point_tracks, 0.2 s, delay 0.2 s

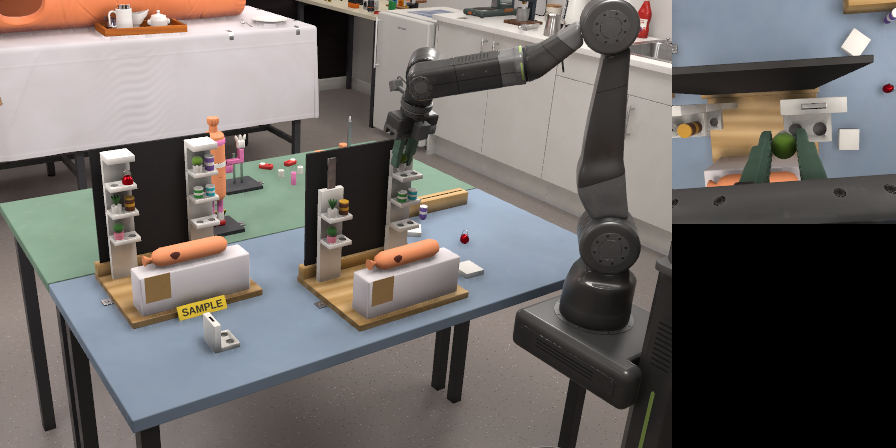R 147 -143 1736, -18 80 57, 82 -19 53, 23. Base. Camera 1607, 3 -92 -40
0: (413.1, 112.1, 1.668)
1: (393.1, 160.9, 1.725)
2: (408.0, 158.0, 1.748)
base: (0.000, 0.000, 0.000)

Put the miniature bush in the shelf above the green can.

0: (415.6, 114.5, 1.680)
1: (396.9, 162.6, 1.740)
2: (410.7, 159.9, 1.760)
